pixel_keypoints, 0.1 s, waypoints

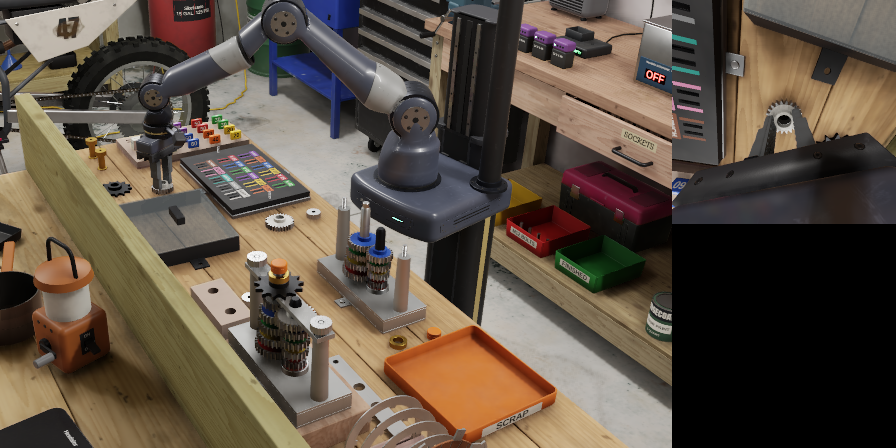R -413 -102 2074, -3 87 49, -50 41 -77, 26. Base. Camera 959, 3 -87 -49

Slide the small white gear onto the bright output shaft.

R323355495329422490324427500 B500500500
